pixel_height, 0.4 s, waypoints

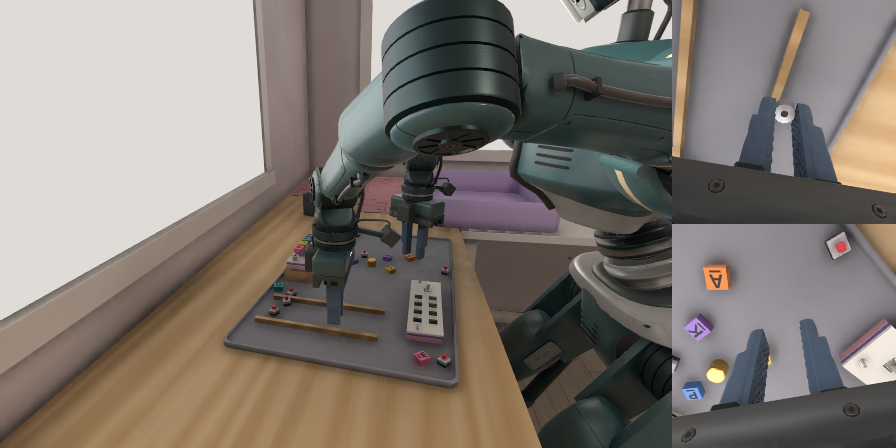R 170 333 764, -1 100 -1, 65 -1 -76, 26. L -3 339 528, 0 100 0, -18 0 -98, 15. Base. Camera 390, 0 33 94, 100 0 0

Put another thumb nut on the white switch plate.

R388237054501548499500 L392309059500415500494 B500500500
